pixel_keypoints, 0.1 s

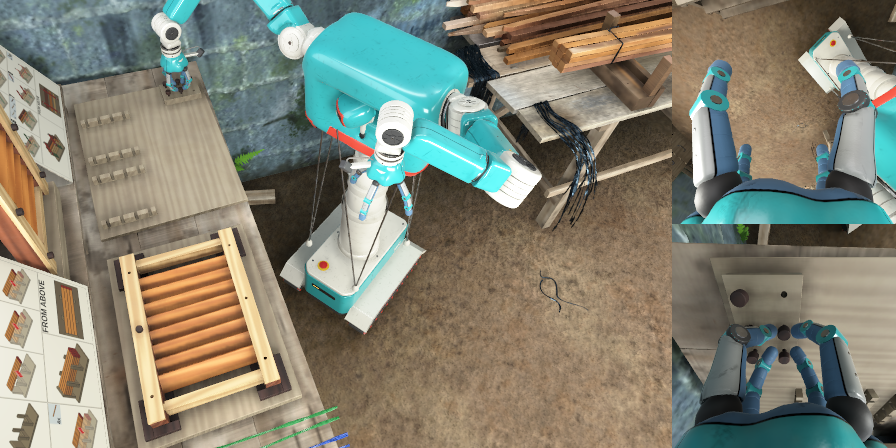R -521 -463 1756, -7 58 81, -38 74 -56, 25, tips 0 -19 123, 20 0 123, 0 19 123, -19 0 123. L 100 -64 1178, -6 58 81, -81 -50 30, 126, tips 0 73 123, 73 0 123, 0 -73 123, -73 0 123. Base. Camera 1253, 6 -58 -81

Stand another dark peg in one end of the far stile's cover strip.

R338251506t500499500i500500500m500500500r499500500 L551401500 B500500500
